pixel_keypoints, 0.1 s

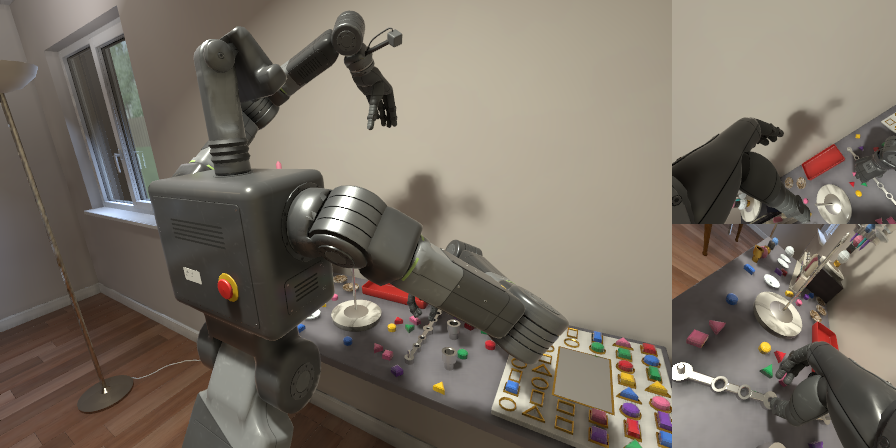R 250 256 963, 10 95 28, -70 -14 70, 26, tips 15 26 125, 24 67 125, 7 67 125, -10 40 66, -21 39 60. L 117 -255 864, 9 95 29, -58 29 -76, 96, tips 15 12 123, 21 -106 124, 4 -106 125, -13 -107 122, -28 -104 102. Base. Camera 608, -9 -95 -29

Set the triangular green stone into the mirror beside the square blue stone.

R572582522581643522567635522t500500500i500500500m500500500r500500500l501501499 L542273500533351500555347500
